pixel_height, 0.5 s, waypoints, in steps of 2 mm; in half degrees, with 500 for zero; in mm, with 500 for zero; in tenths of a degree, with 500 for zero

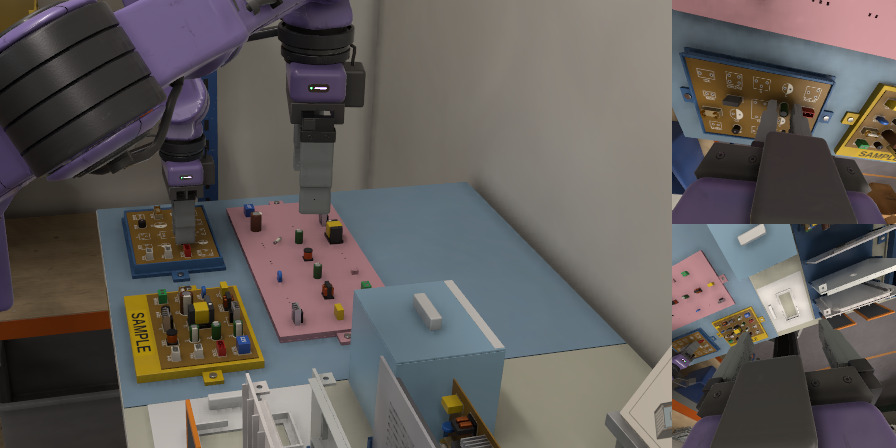R -8 369 861, 0 100 0, 9 0 -100, 94. L -200 645 1287, 0 100 0, 27 0 -96, 21. Base. Camera 1484, 2 44 90, 100 -4 0

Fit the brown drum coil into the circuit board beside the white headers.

R310177558 L184222426499500501494 B500500500
